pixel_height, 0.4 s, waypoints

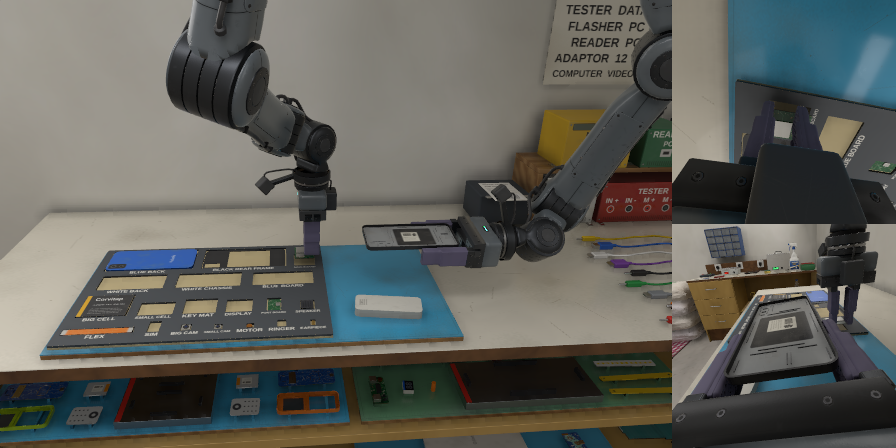R 155 398 823, -100 -1 -10, -10 -10 99, 77. L -41 454 924, -1 100 3, 10 3 -99, 22. Base. Camera 499, 1 40 91, 100 -1 0

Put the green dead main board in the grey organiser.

R420247099489500499486 L310247037499500500495 B500500500
